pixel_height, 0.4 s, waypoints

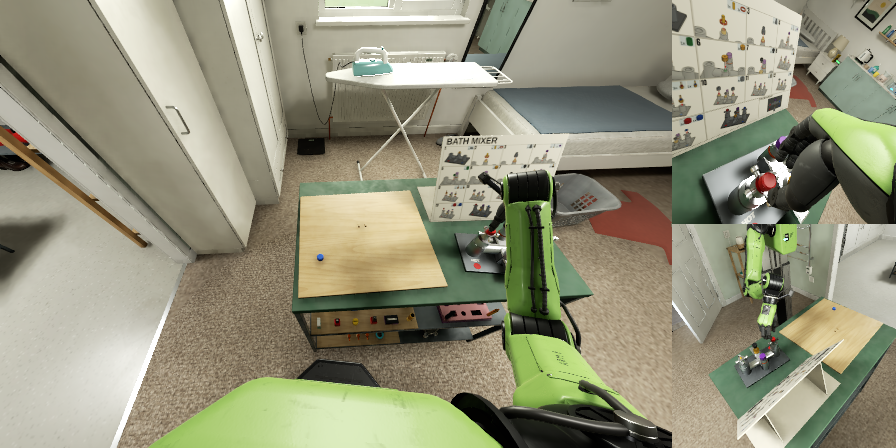R 463 507 384, 0 100 0, 90 0 44, 32, tips 14 23 125, 23 70 126, 6 70 126, -10 41 66. Base. Camera 674, 0 80 60, 100 0 0

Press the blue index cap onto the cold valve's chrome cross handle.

R498223167500500500500t500499500i500501500m500501500r500500499 B500500519
